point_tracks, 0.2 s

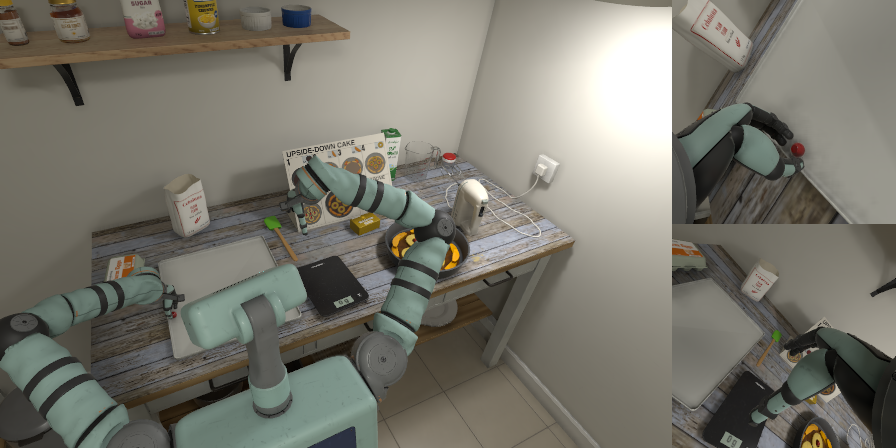R -97 -10 1006, -3 78 62, -43 -57 70, 81, tips 13 -10 103, 18 89 104, 3 90 105. L -473 249 1156, -1 85 52, 17 52 -84, 27, tips 13 -20 104, 20 -59 105, 6 -59 105. Base. Camera 964, 4 -78 -62
0: (294.9, 178.0, 0.931)
1: (303.9, 230.7, 0.971)
2: (289.3, 207.9, 1.041)
3: (0.013, -0.010, 0.103)
4: (0.018, 0.089, 0.104)
5: (0.003, 0.090, 0.105)
10: (161.5, 277.0, 1.093)
11: (169.0, 315.4, 1.136)
12: (171.8, 304.1, 1.176)
13: (0.013, -0.020, 0.104)
14: (0.020, -0.059, 0.105)
15: (0.006, -0.059, 0.105)
base: (0.000, 0.000, 0.000)

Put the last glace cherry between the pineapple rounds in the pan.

0: (295.0, 178.0, 0.931)
1: (304.0, 230.7, 0.970)
2: (289.4, 207.9, 1.041)
10: (162.4, 280.2, 1.099)
11: (169.9, 318.3, 1.143)
12: (172.7, 306.8, 1.182)
